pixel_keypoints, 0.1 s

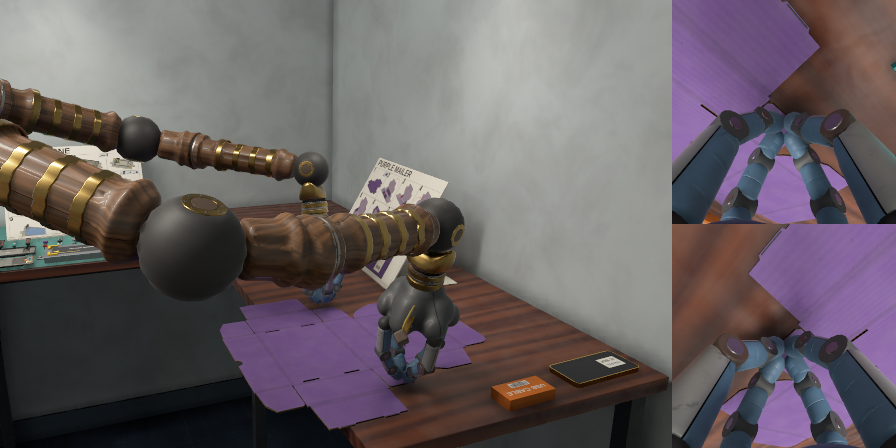R 119 248 1049, -11 87 47, -39 -48 79, 6, tips 0 -12 179, 13 0 180, 0 13 179, -13 0 179. L -30 159 1379, 9 100 2, -39 2 92, 6, tips 0 13 179, 13 0 179, 0 -13 179, -13 0 179. Base. Camera 538, 1 -97 -25

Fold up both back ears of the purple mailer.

R580639504571728506565716502t500501499i499500499m500498499r501500500 L482533501485611499488612503t500499499i498500500m500501500r501500499 B500500500
